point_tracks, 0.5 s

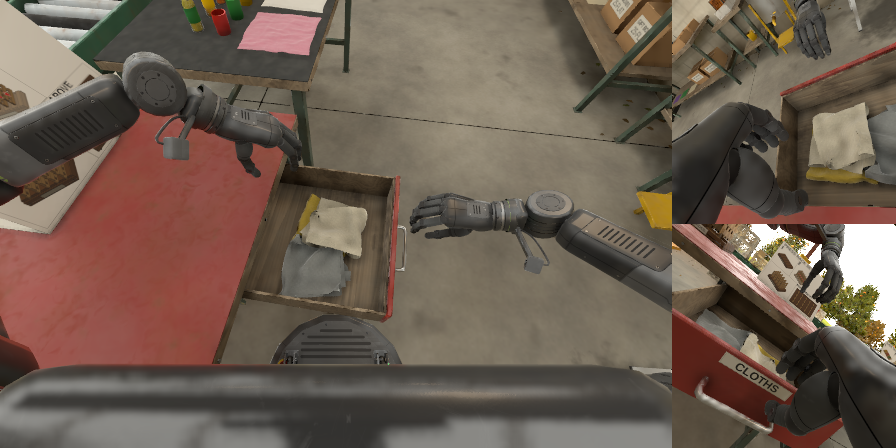R 197 16 584, -54 31 78, -82 -37 -43, 32, tips 15 23 124, 21 70 125, 4 71 125, -13 71 121, -28 73 109. L -123 -113 517, 8 45 89, -97 23 -2, 60, tips 15 -9 124, 21 -84 125, 4 -84 125, -12 -85 121, -28 -87 109. Base. Head 0 57. Camera 1310, 0 -46 -89
0: (472.9, 212.2, 0.490)
1: (429.7, 234.2, 0.595)
2: (414.1, 226.0, 0.573)
3: (0.015, 0.023, 0.124)
4: (0.021, 0.070, 0.125)
5: (0.004, 0.071, 0.125)
6: (-0.013, 0.071, 0.121)
7: (-0.028, 0.073, 0.109)
10: (251.4, 118.6, 0.410)
11: (254.0, 171.3, 0.516)
12: (293.1, 162.5, 0.518)
13: (0.015, -0.009, 0.124)
14: (0.021, -0.084, 0.125)
15: (0.004, -0.084, 0.125)
16: (-0.012, -0.085, 0.121)
17: (-0.028, -0.087, 0.109)
base: (0.000, 0.000, 0.000)
head: (0.001, 1.002)

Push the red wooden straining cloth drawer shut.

0: (469.1, 230.8, 0.527)
1: (426.1, 247.5, 0.629)
2: (412.4, 239.9, 0.604)
5: (0.004, 0.070, 0.125)
10: (218.0, 101.0, 0.411)
11: (231.2, 158.0, 0.518)
12: (268.9, 144.5, 0.520)
13: (0.015, -0.010, 0.124)
head: (0.004, 1.001)
